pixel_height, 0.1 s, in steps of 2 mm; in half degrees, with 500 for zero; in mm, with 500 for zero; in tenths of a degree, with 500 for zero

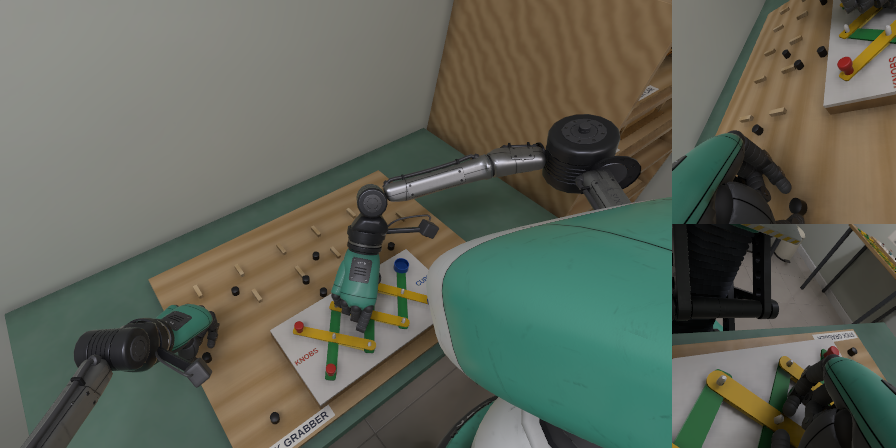R 64 672 400, 3 100 2, -23 3 -97, 6, tips 18 32 107, 18 61 108, 7 45 63, -10 43 56, -22 42 51. L -212 666 322, -1 100 0, -34 -1 -94, 11, tips 15 -29 124, 15 -65 125, 7 -43 75, -10 -40 66, -22 -39 60. Base. Camera 1502, 1 73 68, 100 -2 0

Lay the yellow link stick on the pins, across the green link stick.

R363314415500500500504t500497500i500503500m500500500r500499501l500500500 L205353413501500499495t500496500i500504500m499500500r500500500l500500500 B500500500
